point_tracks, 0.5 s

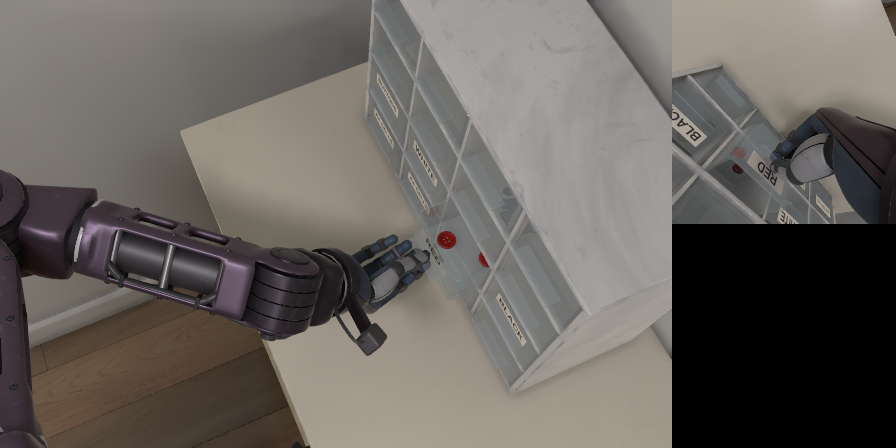R 87 40 826, 81 -43 39, -15 49 86, 0, tips 13 34 104, 18 43 106, 2 44 105, -11 42 101, -23 40 92. Camera 1689, 0 -41 -91
0: (324.7, 315.2, 0.780)
1: (420.3, 256.5, 0.818)
2: (415.7, 265.1, 0.835)
3: (0.013, 0.034, 0.104)
4: (0.018, 0.043, 0.106)
5: (0.002, 0.044, 0.105)
6: (-0.011, 0.042, 0.101)
7: (-0.023, 0.040, 0.092)

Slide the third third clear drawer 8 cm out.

0: (289.8, 330.4, 0.773)
1: (387.9, 270.8, 0.811)
2: (384.0, 279.1, 0.828)
3: (0.018, 0.068, 0.082)
4: (0.015, 0.020, 0.094)
5: (0.004, 0.033, 0.099)
6: (-0.009, 0.038, 0.100)
